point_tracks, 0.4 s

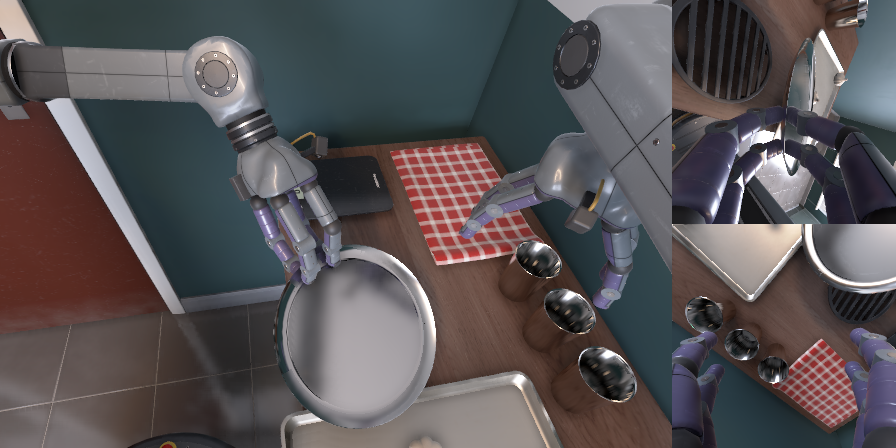R 263 33 511, -6 62 78, -83 -47 31, 151, tips 22 -87 176, 22 87 176, -22 87 176, -22 -87 176. L -27 54 543, 40 87 28, 52 3 -85, 0, tips 22 8 175, 22 -8 175, -22 -8 175, -22 8 175. Camera 1478, 6 -62 -78
0: (589.1, 184.1, 0.418)
1: (605.7, 282.7, 0.485)
2: (475.4, 218.0, 0.538)
3: (0.022, -0.087, 0.176)
4: (0.022, 0.087, 0.176)
5: (-0.022, 0.087, 0.176)
6: (-0.022, -0.087, 0.176)
10: (277.1, 184.1, 0.510)
11: (319.0, 263.3, 0.534)
12: (312.1, 261.6, 0.551)
13: (0.022, 0.008, 0.175)
14: (0.022, -0.008, 0.175)
15: (-0.022, -0.008, 0.175)
16: (-0.022, 0.008, 0.175)

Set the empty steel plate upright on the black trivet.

0: (589.0, 183.9, 0.418)
1: (605.8, 282.6, 0.485)
2: (475.4, 218.0, 0.538)
10: (260.5, 182.3, 0.613)
11: (311.0, 240.9, 0.617)
12: (306.0, 243.4, 0.634)
13: (0.023, -0.023, 0.155)
14: (0.022, 0.028, 0.156)
15: (-0.022, 0.027, 0.154)
16: (-0.022, -0.035, 0.142)
